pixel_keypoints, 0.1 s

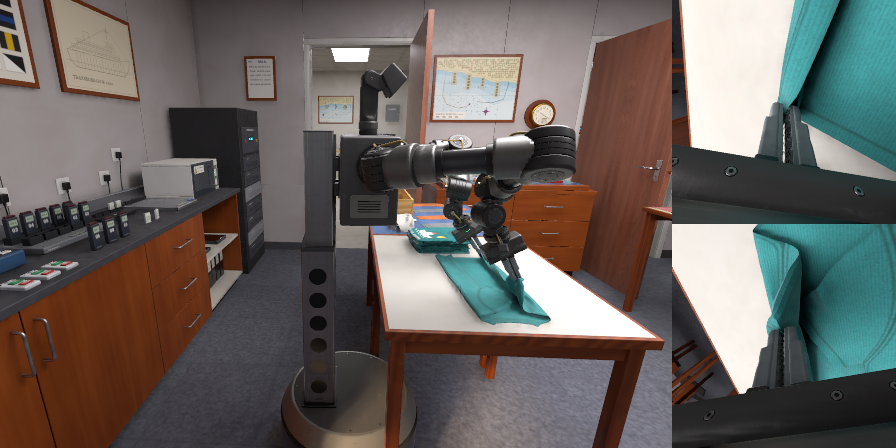R 529 150 1011, 48 85 21, -88 45 17, 4. L 575 103 1363, 58 79 19, -81 55 20, 4. Base. Camera 509, 0 -96 -27

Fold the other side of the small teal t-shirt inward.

R654530506676577503666584505 L624505502636542502643535500 B500500500
